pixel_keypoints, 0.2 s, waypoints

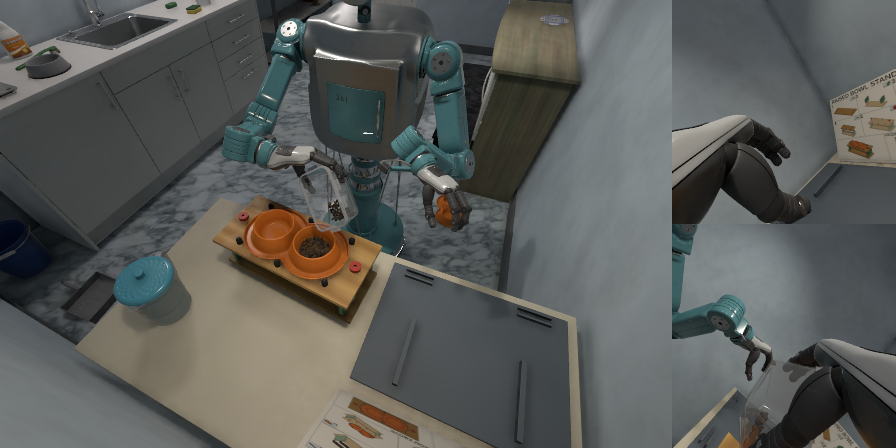R -22 -99 733, 65 62 44, 70 -24 -68, 94, tips 16 -10 123, 21 102 125, 4 96 126. L 250 0 711, 14 98 17, -49 -8 87, 52, tips 15 -13 124, 21 -80 125, 4 -80 125. Base. Camera 787, -3 -65 -76

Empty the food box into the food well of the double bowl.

R452386508478449497502429500t499515503i499491502m500488499 L602421500595496496618500504t500500500i500500500m500501500 B500500500
